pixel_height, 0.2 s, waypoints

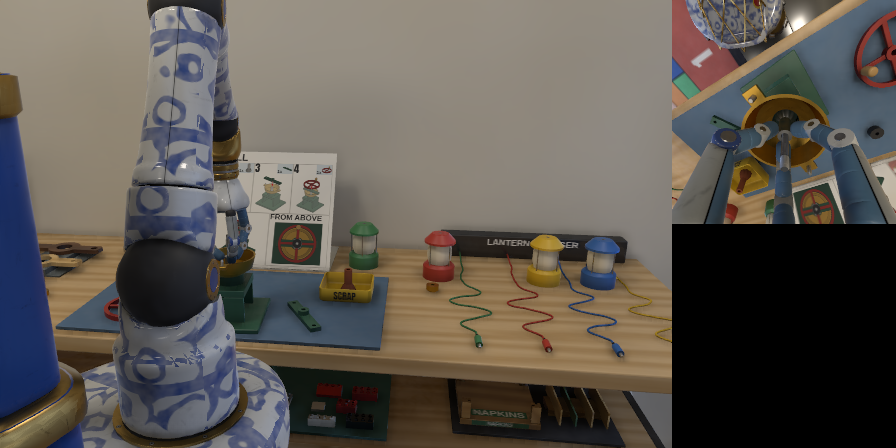R -204 364 1039, 3 100 -1, -41 2 91, 17, tips 0 -16 146, 14 9 146, -15 8 147. Base. Camera 503, 0 28 96, 100 0 0

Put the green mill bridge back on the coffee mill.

R228239167500500500509t500495500i504503501m496503500
